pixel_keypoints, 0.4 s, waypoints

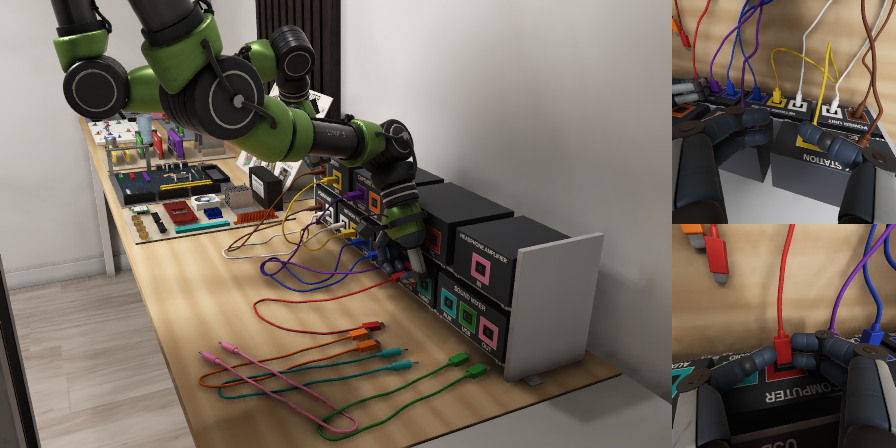R 113 96 1073, 0 86 51, -45 -45 77, 13, tips 0 -16 127, 12 15 130, -12 14 131. L -41 -111 1229, 29 93 21, -36 -10 93, 26, tips 0 22 129, 12 -22 130, -12 -21 130. Base. Camera 1305, 0 -93 -36

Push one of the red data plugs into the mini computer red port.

R566492502568589499557572503t500497499i500503499m500502500 L461330500475416498481416502t500501500i500500500m500499500 B500500500
